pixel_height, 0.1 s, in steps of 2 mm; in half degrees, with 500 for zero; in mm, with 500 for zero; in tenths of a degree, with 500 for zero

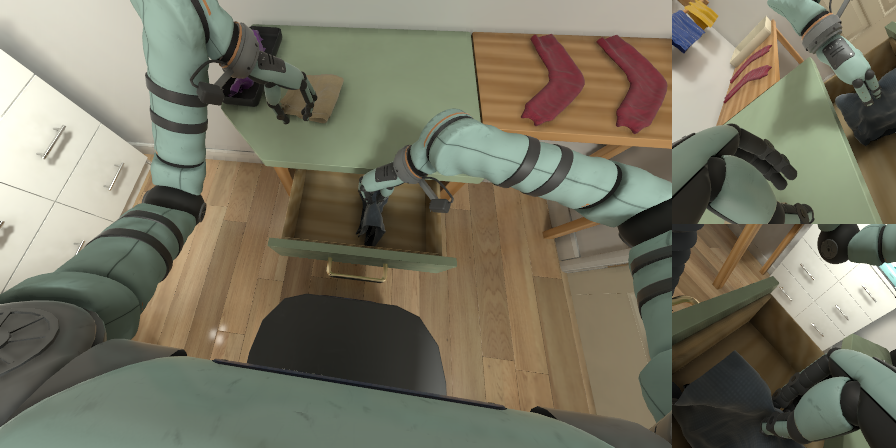R 66 451 215, 4 100 0, -99 4 12, 0, tips 13 32 106, 18 45 106, 3 44 106. L -89 327 332, 0 100 0, -96 0 -28, 24, tips 13 -21 105, 18 -57 105, 4 -58 105. Base. Camera 1202, -4 94 33, 100 4 0

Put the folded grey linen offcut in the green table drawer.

R376201370500500498499t501517493i498489496m501494498 L294115437500500500499t500500500i500499500m501500500 B500500500
